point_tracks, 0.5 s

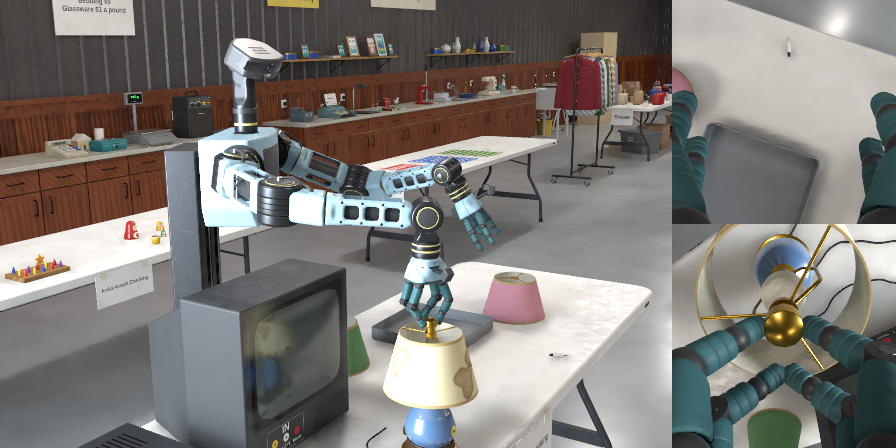R 188 196 1641, 2 98 22, -90 11 -43, 20, tips 19 -18 130, 19 18 131, -19 6 126, -19 -6 127. L 425 40 2192, 53 85 4, -28 22 -93, 112, tips 19 66 131, 19 -66 131, -19 -66 131, -19 66 131. Base. Camera 857, -2 -98 -22
0: (425.1, 261.1, 1.615)
1: (432.9, 314.8, 1.650)
2: (416.6, 318.0, 1.632)
3: (0.019, -0.018, 0.130)
4: (0.019, 0.018, 0.131)
5: (-0.019, 0.006, 0.126)
6: (-0.019, -0.006, 0.127)
10: (464.5, 200.9, 2.188)
11: (484.4, 242.9, 2.130)
12: (489.1, 232.0, 2.254)
13: (0.019, 0.066, 0.131)
14: (0.019, -0.066, 0.131)
15: (-0.019, -0.066, 0.131)
16: (-0.019, 0.066, 0.131)
base: (0.000, 0.000, 0.000)

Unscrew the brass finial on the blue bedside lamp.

0: (422.4, 264.0, 1.594)
1: (419.6, 317.8, 1.633)
2: (424.0, 321.8, 1.609)
3: (0.019, -0.003, 0.125)
4: (0.019, -0.005, 0.121)
5: (-0.019, -0.004, 0.122)
6: (-0.019, 0.004, 0.122)
10: (464.6, 201.1, 2.188)
11: (484.6, 243.1, 2.131)
12: (489.3, 232.1, 2.254)
